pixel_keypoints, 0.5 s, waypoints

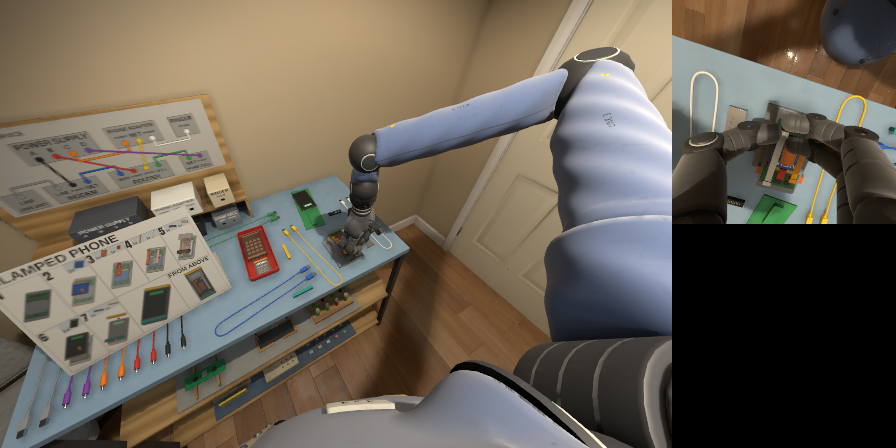R 76 80 796, 0 69 73, -72 50 -47, 1, tips 0 -14 160, 15 7 158, -15 13 160. Base. Head -15 45. Camera 694, 0 -70 -71

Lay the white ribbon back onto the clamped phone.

R523499505521532501519534507t500503498i500500500m500496498 B500500501
